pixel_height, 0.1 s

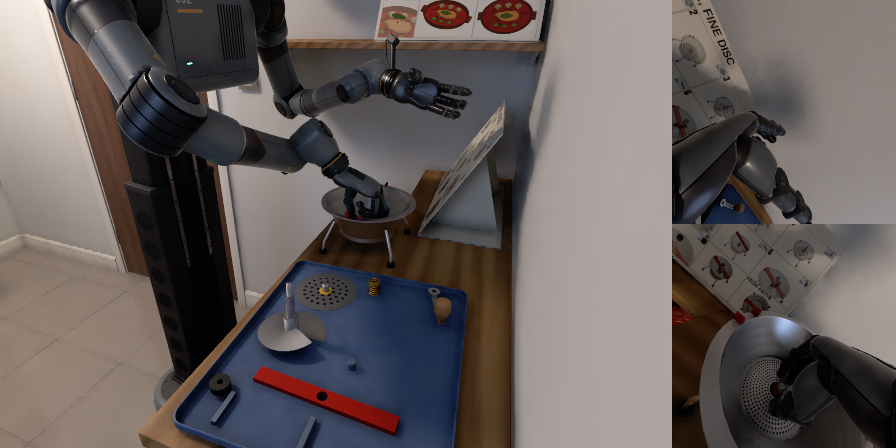R 66 404 818, 5 100 2, 97 -5 -22, 30, tips 17 21 123, 25 68 124, 6 67 125, -13 40 65. L 205 113 831, 8 -17 -98, -91 -42 0, 96, tips 17 13 122, 29 -106 123, 6 -107 125, -18 -107 121. Base. Camera 467, 0 45 89, 100 1 0

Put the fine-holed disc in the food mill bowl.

R365206092500500500498t500503500i500500500m500500500r500500501 L438085354 B500500500
